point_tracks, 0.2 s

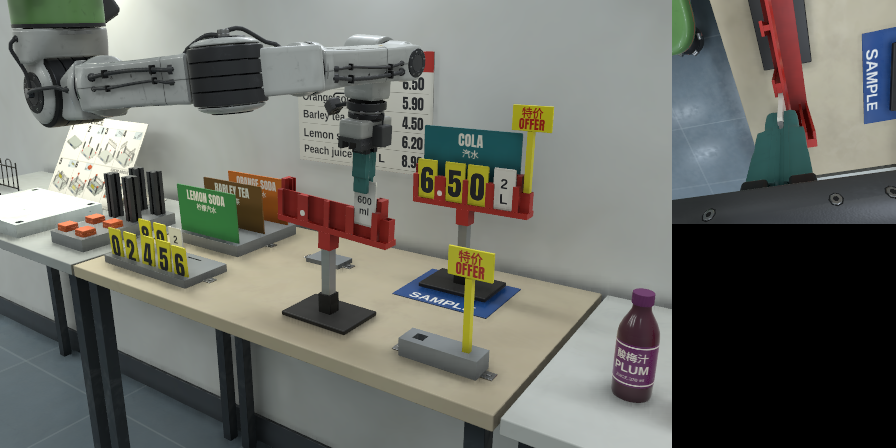R 49 -70 1175, -3 94 33, 61 -24 75, 3. Base. Camera 1389, -2 -96 -30
0: (365.1, 118.0, 1.136)
1: (358.5, 185.7, 1.167)
2: (365.9, 183.2, 1.184)
base: (0.000, 0.000, 0.000)

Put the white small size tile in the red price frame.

0: (364.7, 121.4, 1.137)
1: (358.6, 188.7, 1.169)
2: (365.1, 186.5, 1.184)
